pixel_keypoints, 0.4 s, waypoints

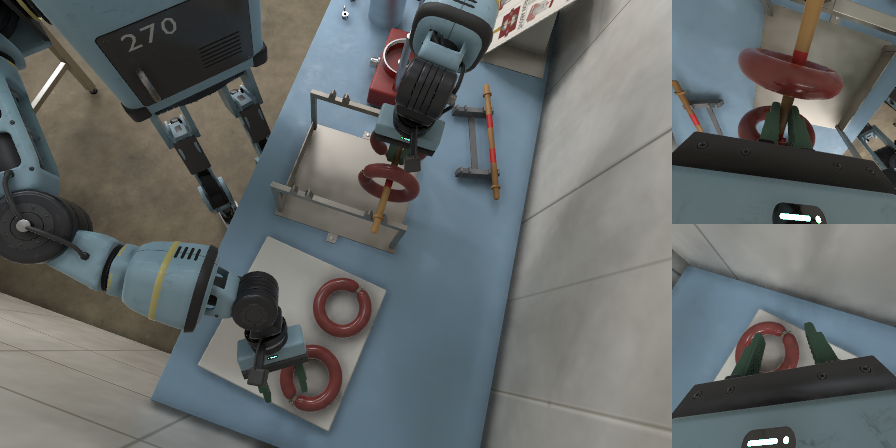R -93 301 689, 16 87 46, -97 24 -12, 56. L 121 -134 749, -5 30 95, -95 -31 5, 13. Base. Camera 851, 4 -32 -95

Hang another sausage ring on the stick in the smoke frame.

R433673500 L571356531553402526562407526 B500500500
